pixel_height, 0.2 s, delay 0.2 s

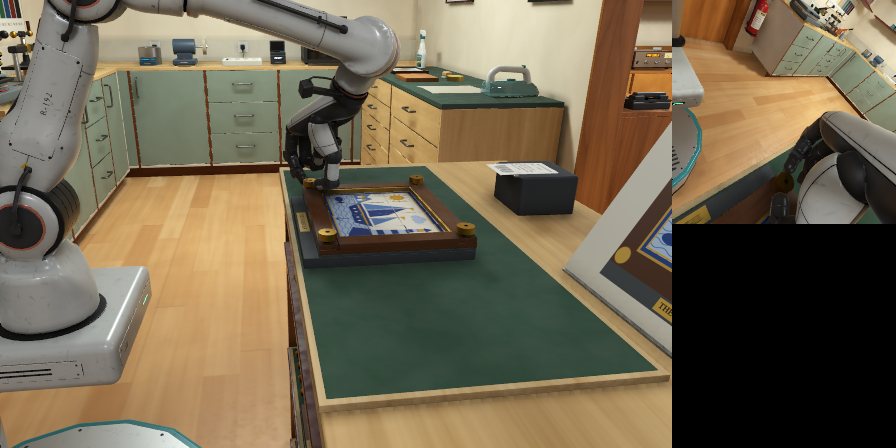R -43 303 987, 1 100 1, -61 0 80, 16, tips 24 40 154, 25 94 156, 9 62 105, -14 57 94, -30 56 85. Base. Camera 346, 0 36 93, 100 -1 0

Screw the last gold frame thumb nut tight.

R311187044500500500493t500505500i500496500m500500499r500500500l500500499 B500500500
